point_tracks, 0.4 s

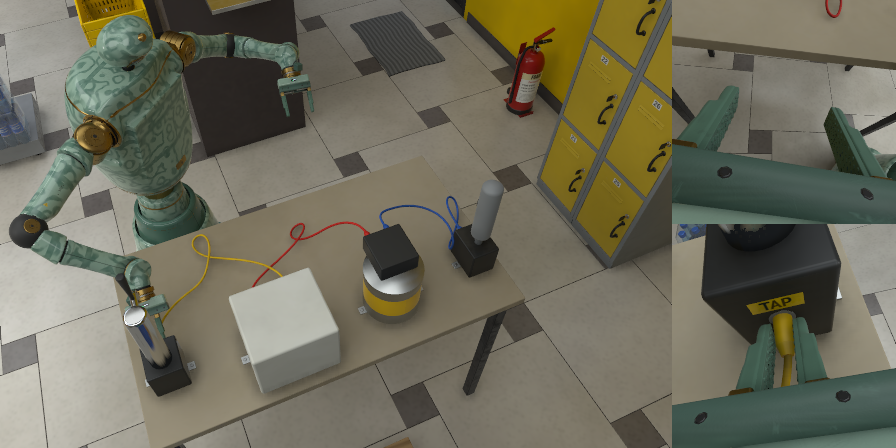R -503 330 1660, 34 94 -1, -92 33 -21, 17. L -129 -403 2087, 22 97 -4, -97 21 -12, 78. Base. Camera 1564, -3 -61 -79
0: (143.7, 299.4, 1.662)
1: (164.2, 336.9, 1.664)
2: (151.2, 341.7, 1.656)
10: (291.6, 77.5, 2.092)
11: (285.5, 112.5, 2.081)
12: (312.3, 107.3, 2.093)
base: (0.000, 0.000, 0.000)

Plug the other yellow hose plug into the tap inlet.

0: (143.3, 297.2, 1.664)
1: (165.6, 334.1, 1.667)
2: (148.4, 340.4, 1.657)
10: (291.5, 77.3, 2.092)
11: (285.4, 112.4, 2.081)
12: (312.2, 107.2, 2.093)
base: (0.000, 0.000, -0.001)
